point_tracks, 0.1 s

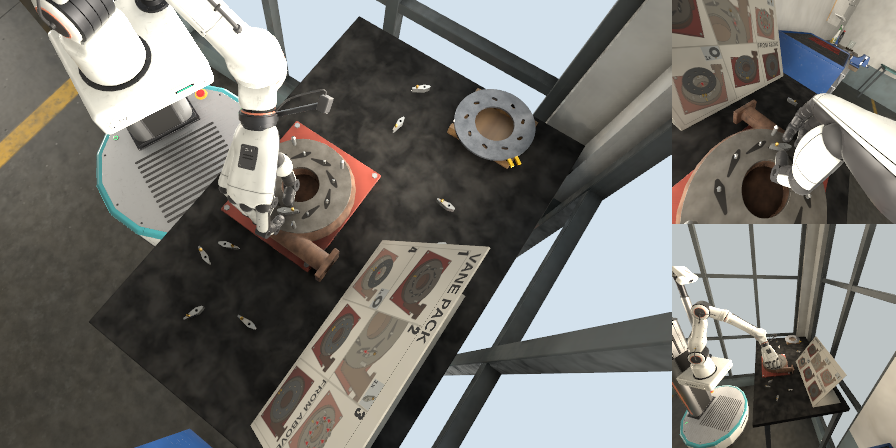R -101 -20 889, 21 45 87, -37 86 -36, 9, tips 25 44 154, 25 87 156, 9 61 100, -14 57 92, -31 57 82. Base. Camera 881, 0 -32 -95
0: (261.9, 179.9, 0.784)
1: (286.3, 206.3, 0.894)
2: (280.3, 219.0, 0.883)
3: (0.025, 0.044, 0.154)
4: (0.025, 0.087, 0.156)
5: (0.009, 0.061, 0.100)
6: (-0.014, 0.057, 0.092)
7: (-0.031, 0.057, 0.082)
base: (0.000, 0.000, 0.000)

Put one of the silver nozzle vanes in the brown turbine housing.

0: (262.1, 179.9, 0.785)
1: (286.7, 205.9, 0.895)
2: (280.1, 219.6, 0.884)
3: (0.024, 0.041, 0.156)
5: (0.008, 0.061, 0.104)
6: (-0.014, 0.057, 0.094)
7: (-0.031, 0.056, 0.083)
